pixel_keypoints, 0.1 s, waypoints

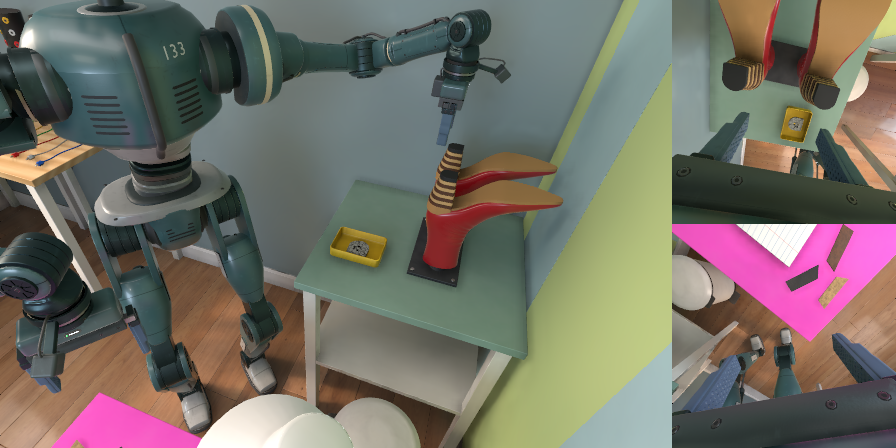R -353 208 562, -3 77 64, -84 32 -43, 110. L 246 -209 842, -2 76 65, -36 60 -71, 80. Base. Camera 731, 3 -77 -64

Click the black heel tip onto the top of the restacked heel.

R232632500 L620279498604376497610347498 B500500500
